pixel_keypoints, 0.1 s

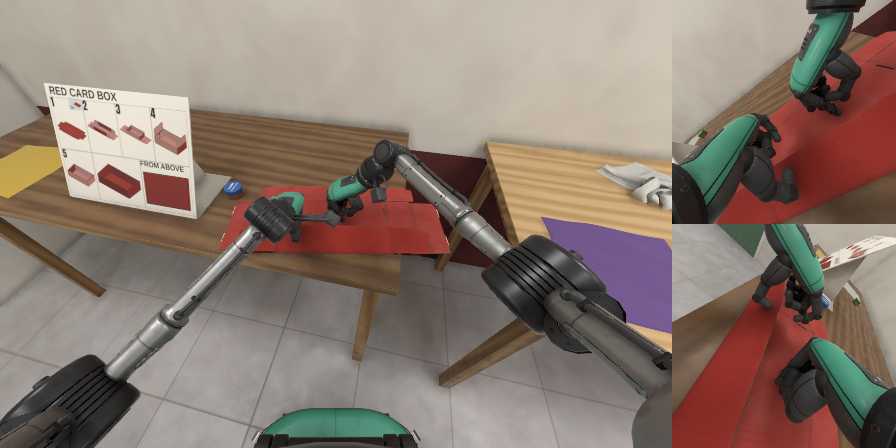R 17 -16 675, 2 66 75, -98 -12 14, 0, tips 21 44 80, 18 46 124, 6 43 75, -10 40 66, -23 39 60. L -92 0 634, 1 50 87, -1 87 -50, 28, tips 16 -17 106, 16 -77 107, 6 -43 74, -10 -40 66, -22 -39 60. Base. Head 0 42. Camera 1308, 0 -67 -74

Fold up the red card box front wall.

R505445522509496518501495518t500500500i496521504m500500500r500500500l500500501 L455464516462513521463492513t503500500i500500500m500500500r500500500l500500500 B500500500 E499500
